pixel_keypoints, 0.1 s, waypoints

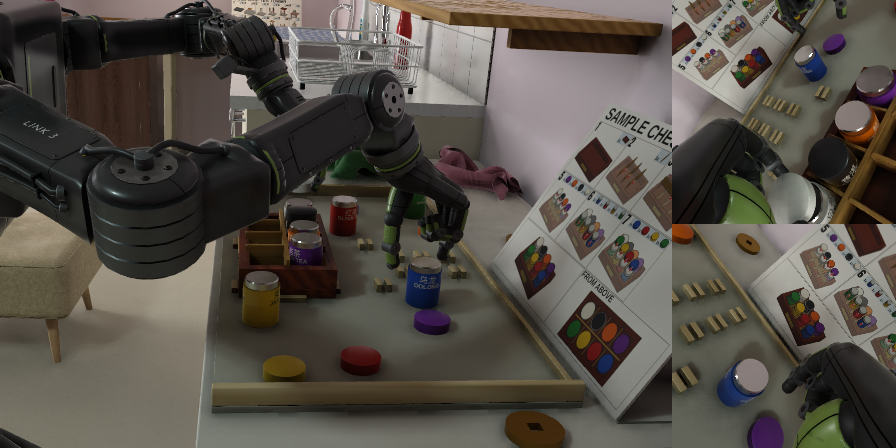R 104 38 938, -7 94 32, 87 -10 49, 40, tips 15 9 124, 15 84 125, 6 44 74, -10 41 66, -22 39 59. L -55 -67 1149, -7 95 32, -91 -18 36, 26, tips 15 -17 124, 15 -72 125, 7 -45 63, -10 -43 56, -22 -42 51. Base. Camera 1208, 6 -94 -32

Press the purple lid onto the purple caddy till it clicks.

R607442487577587487616577487t500500500i499500500m500500500r500500500l500500500 L467318500454432498473437503t501488498i502510498m500500500r501500500l500500500 B500500500
